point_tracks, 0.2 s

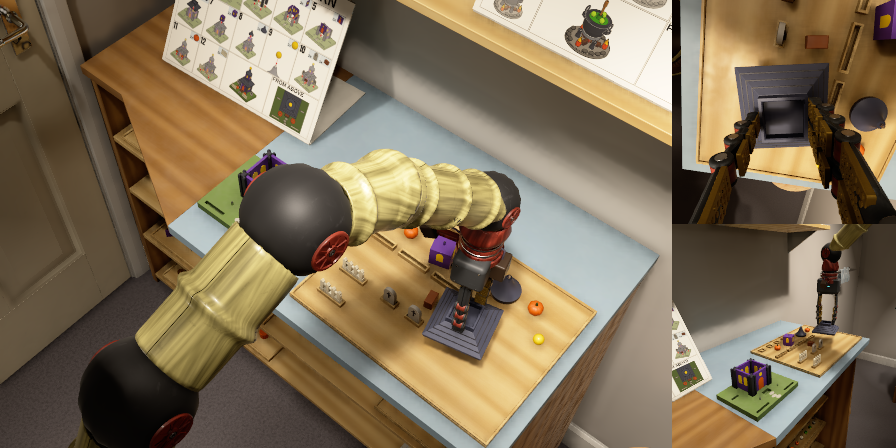R 211 135 1392, 1 60 80, 46 -71 53, 48. Base. Camera 1305, 0 -61 -80
0: (474.8, 265.1, 1.296)
1: (457.6, 323.2, 1.374)
2: (473.9, 290.9, 1.410)
base: (0.000, 0.000, 0.000)

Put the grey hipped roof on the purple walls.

0: (453.0, 239.4, 1.297)
1: (439.8, 298.9, 1.375)
2: (450.5, 267.8, 1.411)
